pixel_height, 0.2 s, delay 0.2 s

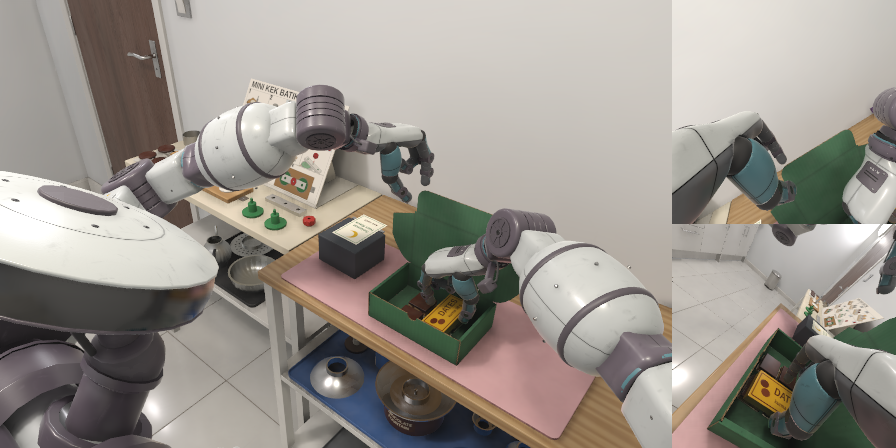R 211 683 775, 8 99 9, -74 0 67, 36, tips 21 19 153, 21 96 155, 9 55 81. L 146 465 875, 36 93 9, -72 33 -61, 17, tips 21 -31 153, 23 -84 155, 9 -54 92. Base. Camera 750, -1 53 85, 100 1 0

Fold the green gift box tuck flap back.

R454286131495524512501t500500500i500501499m500499511 L453187289505484497499t500499500i500499500m500500501
